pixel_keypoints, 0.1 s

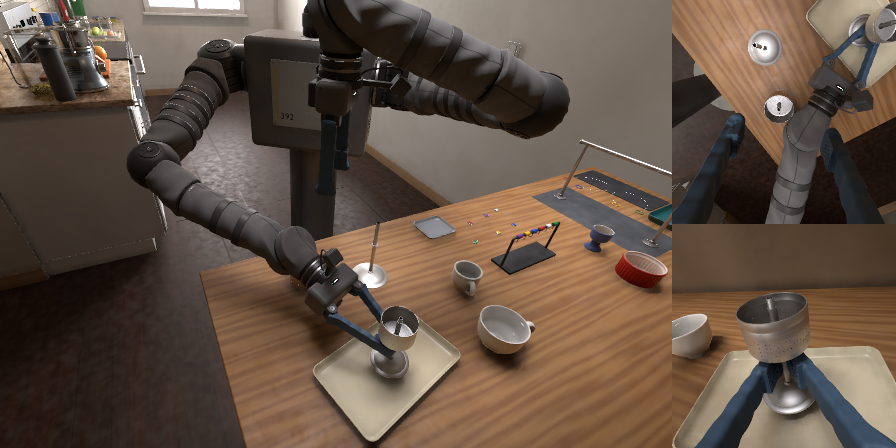R 94 203 569, 73 61 -32, -64 42 -65, 5. L -4 -89 595, -6 81 58, -26 55 -80, 86. Camera 553, 6 -81 -58

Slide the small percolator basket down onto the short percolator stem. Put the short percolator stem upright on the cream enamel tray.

R503607503557673500551684506 L501321501
